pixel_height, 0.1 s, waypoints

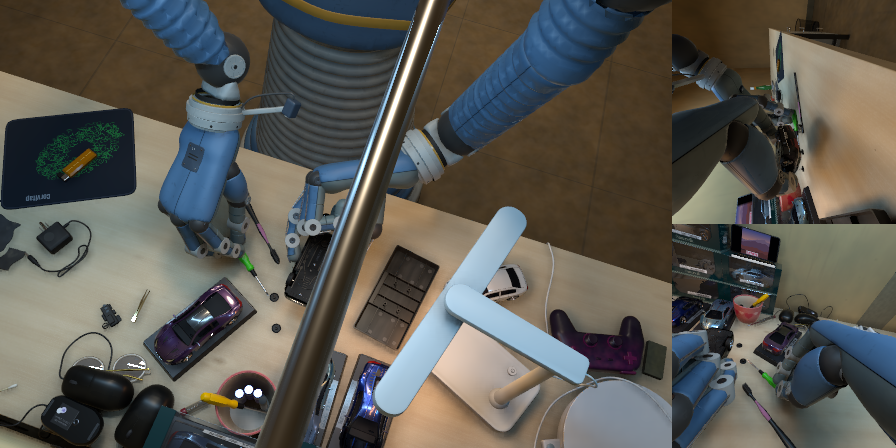R -118 959 435, 23 96 -16, -56 0 -83, 0, tips 27 66 197, 42 84 199, 11 86 198, -19 69 90. L 33 921 389, -31 53 -79, 94 8 -32, 32, tips 27 -36 198, 27 -117 199, 11 -72 101, -19 -69 90. Camera 993, 6 90 44, 100 -6 0

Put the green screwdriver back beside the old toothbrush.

R232239030501500502500t500504498i499496499m500499499r500500500 L319257072500500500485t502473494i503527494m500500500r500500500
